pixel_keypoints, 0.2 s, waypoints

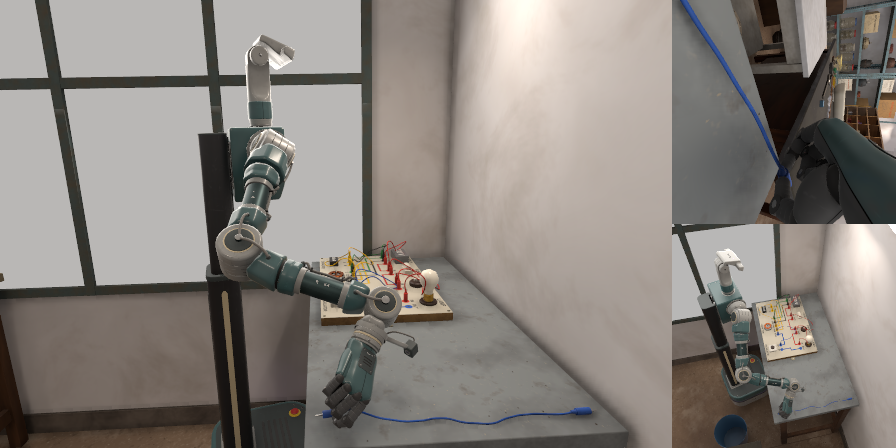R -11 349 706, -66 75 12, 12 25 -96, 0, tips 18 36 106, 19 59 108, 7 44 69, -9 40 61, -21 39 55. Base. Camera 1323, -2 -98 -22

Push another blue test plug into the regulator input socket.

R538669505496736504499745513t501509495i501490494m500500497r500500497l500500498 B500500500
